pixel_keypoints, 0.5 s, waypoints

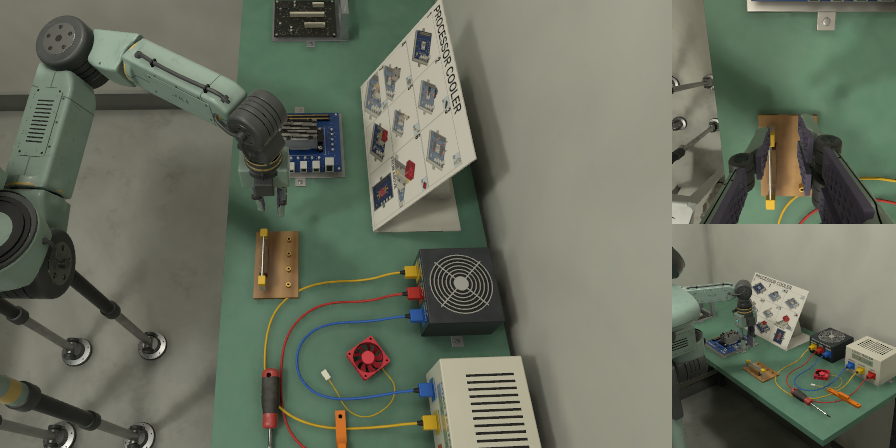R -127 -41 967, -3 47 88, 100 -2 5, 25. Camera 1745, 3 -48 -87

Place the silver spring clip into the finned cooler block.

R418484480416531482434531481
